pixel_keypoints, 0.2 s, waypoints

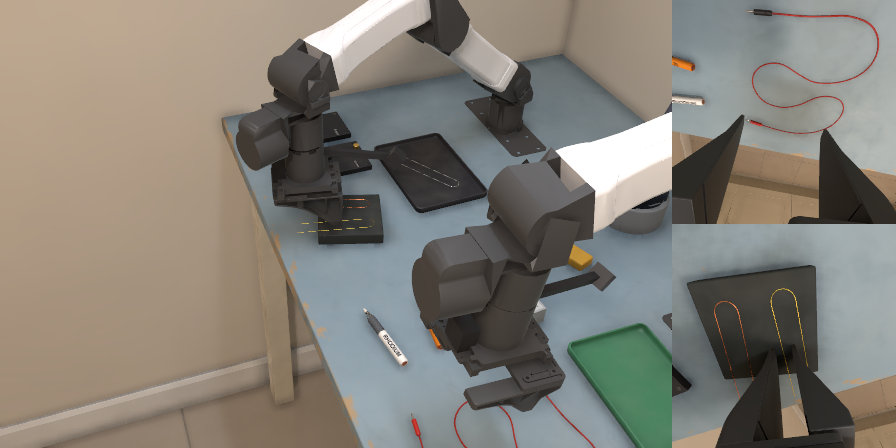R 2 -13 1154, 3 76 65, 11 65 -75, 17. L 190 164 816, -10 75 66, 34 65 -69, 75. Camera 771, -1 -76 -65

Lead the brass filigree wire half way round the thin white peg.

R498392500499474502501499498 L703611500
